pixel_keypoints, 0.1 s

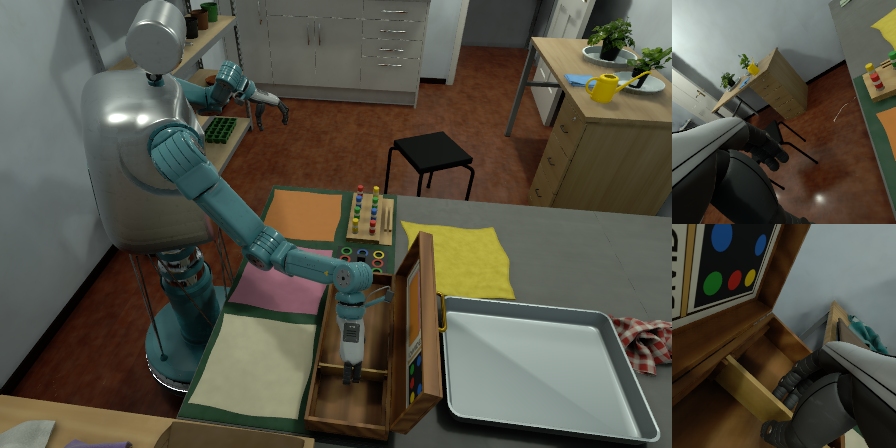R 39 335 963, -1 78 62, -12 62 -78, 23, tips 15 28 124, 21 66 125, 4 66 125. L -220 -350 1466, 7 72 69, -91 33 -25, 70, tips 15 -4 125, 21 -89 126, 4 -89 125. Base. Camera 927, 0 -75 -66

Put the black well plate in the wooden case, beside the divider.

R518665495517700498515729493t500499500i500501500m500501500 L430302500423356499449344501t500500500i500500499m500500501
